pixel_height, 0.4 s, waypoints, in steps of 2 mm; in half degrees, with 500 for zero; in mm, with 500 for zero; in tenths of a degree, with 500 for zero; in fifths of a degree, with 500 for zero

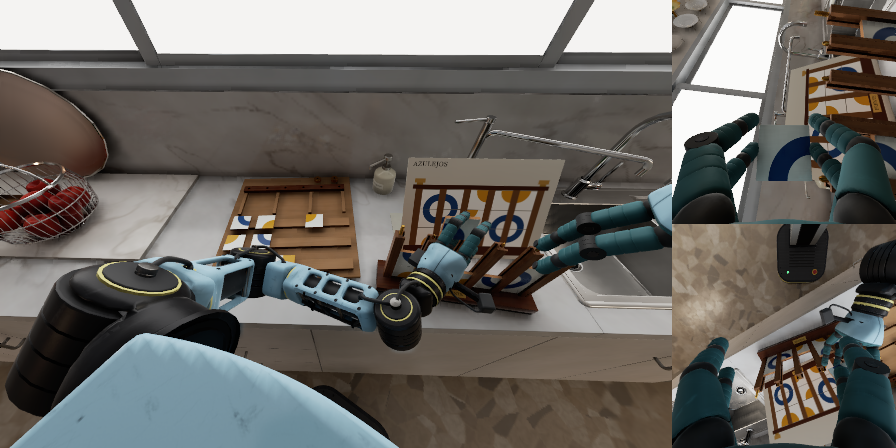R 306 225 117, 0 100 0, -85 0 52, 112, tips 19 -66 131, 19 66 131, -19 66 131, -19 -66 131. L 250 339 269, 72 -4 69, 10 99 -5, 51, tips 18 33 131, 19 -34 131, -19 -35 131, -19 36 131. Base. Head 32 49. Camera 1532, 0 75 66, 100 0 0

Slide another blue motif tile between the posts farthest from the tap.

R616278653i500500500m500500500 L464234586504501499501t500500500i500500500m500519496r500479496 B500500500
